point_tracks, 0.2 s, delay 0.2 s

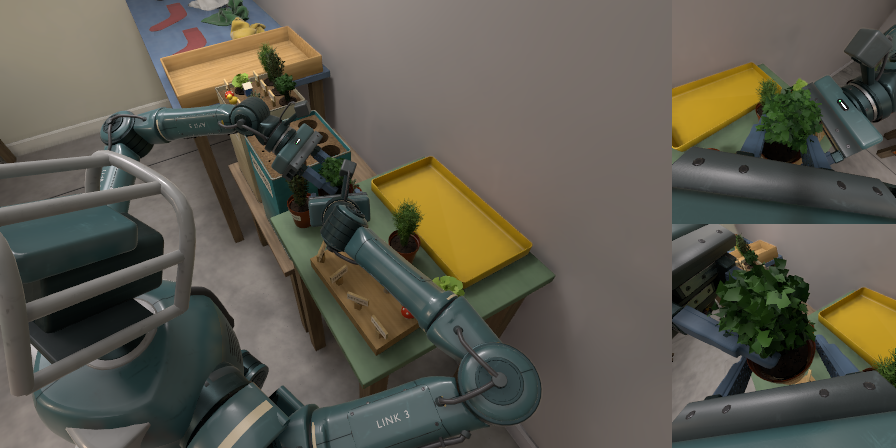R 0 -58 808, -6 -31 95, 99 -10 4, 82. L 0 -87 772, 80 58 15, -40 70 -59, 40. Base. Camera 770, -5 -66 -75
0: (339.1, 211.9, 0.695)
1: (311.0, 198.0, 0.807)
2: (358.8, 193.6, 0.810)
10: (286.7, 143.4, 0.754)
11: (328.9, 189.6, 0.754)
12: (340.9, 170.7, 0.789)
base: (0.000, 0.000, 0.000)

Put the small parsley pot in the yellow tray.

0: (339.1, 211.5, 0.694)
1: (315.4, 197.3, 0.807)
2: (354.3, 193.6, 0.809)
10: (286.5, 143.2, 0.753)
11: (329.1, 189.0, 0.755)
12: (340.6, 170.9, 0.788)
